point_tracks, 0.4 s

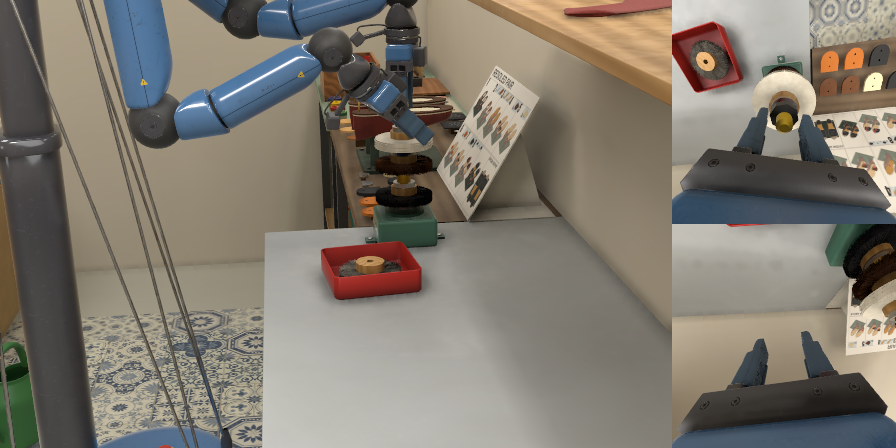R 145 -163 1760, 70 58 43, -31 -29 90, 48. L 132 -236 1963, 3 95 32, 24 -32 92, 44. Base. Camera 682, -4 -95 -32
0: (371.0, 88.1, 1.709)
1: (424.6, 135.2, 1.729)
2: (409.7, 127.2, 1.791)
10: (401.2, 42.8, 1.925)
11: (404.7, 100.4, 1.992)
12: (398.9, 107.1, 1.933)
base: (0.000, 0.000, 0.000)

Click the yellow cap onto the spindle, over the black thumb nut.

0: (371.0, 88.3, 1.709)
1: (424.6, 135.3, 1.729)
2: (409.7, 127.3, 1.791)
10: (401.2, 38.2, 1.922)
11: (404.7, 96.2, 1.990)
12: (398.9, 102.7, 1.930)
